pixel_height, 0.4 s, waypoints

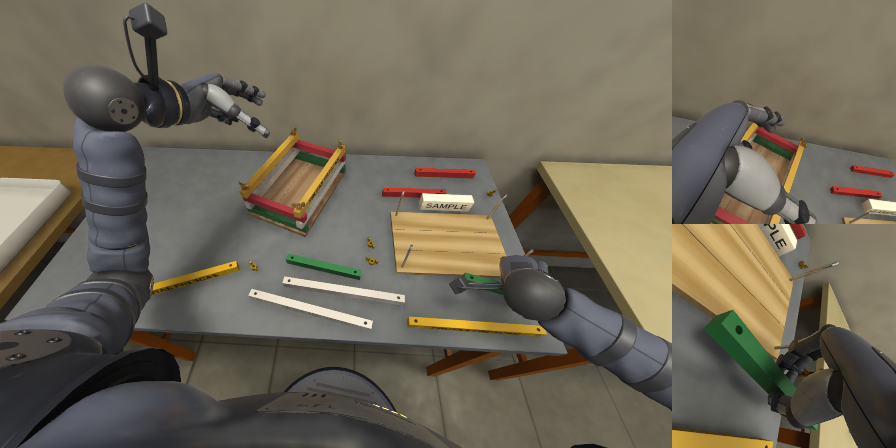R 390 549 217, 42 90 -13, 30 0 95, 13, tips 15 33 124, 24 62 125, 6 62 125, -10 41 57, -22 41 52. L -141 264 446, 78 58 21, 25 1 -97, 96, tips 15 12 123, 23 -106 124, 6 -106 125, -10 -40 67, -22 -39 60. Base. Camera 624, 0 81 59, 100 0 0

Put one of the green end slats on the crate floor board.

R525267134500466500487t501519493i499491497m500491496r500501499l500500500 Lt500500500i499500500m500500500r500499500l500499501 B500500500
